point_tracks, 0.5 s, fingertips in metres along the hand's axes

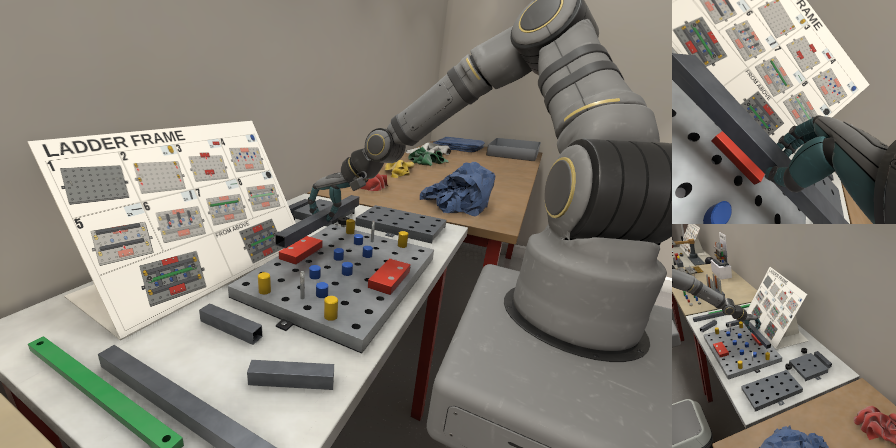R -30 -21 823, -16 88 46, -86 -35 37, 19, tips 13 23 104, 20 55 105, 5 55 105. Base. Camera 388, 3 -93 -37
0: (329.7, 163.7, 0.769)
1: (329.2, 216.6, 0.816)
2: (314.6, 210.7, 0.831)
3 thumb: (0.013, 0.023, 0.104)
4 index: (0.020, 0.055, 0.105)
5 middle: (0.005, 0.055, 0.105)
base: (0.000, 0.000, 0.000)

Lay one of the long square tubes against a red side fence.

0: (329.8, 163.2, 0.769)
1: (326.4, 214.9, 0.819)
2: (317.3, 211.3, 0.828)
3 thumb: (0.016, 0.049, 0.094)
4 index: (0.018, 0.043, 0.102)
5 middle: (0.004, 0.042, 0.099)
base: (-0.013, 0.031, 0.001)
